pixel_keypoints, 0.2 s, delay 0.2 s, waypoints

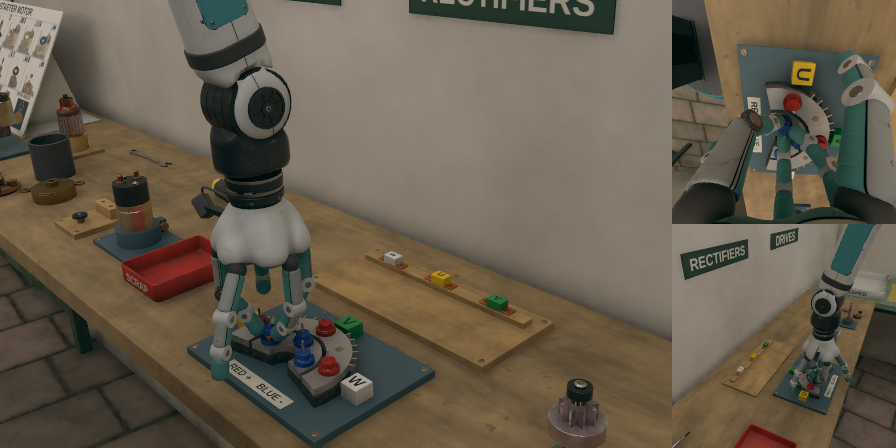R -74 111 853, 6 92 40, 99 1 -17, 11, tips 0 -13 146, 89 -29 145, 8 11 146, -8 11 146, -90 -29 145. Camera 1309, -5 -92 -40

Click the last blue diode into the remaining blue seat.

R422502501424650500441650502t500504498i500500500m498497498r502497498l500500500
